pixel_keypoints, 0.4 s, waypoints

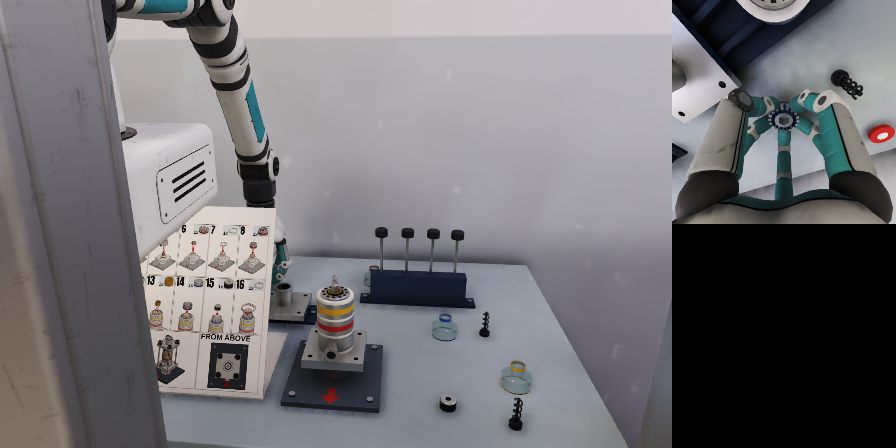R -159 117 1132, 1 94 33, 4 -33 94, 31, tips 0 -23 146, 23 -7 145, 13 19 146, -14 19 146, -22 -8 146. Base. Camera 520, -1 -94 -34

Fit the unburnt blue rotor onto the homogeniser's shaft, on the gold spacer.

R432450462434535469435526458t500521489i474508483m483476482r516476483l527509483
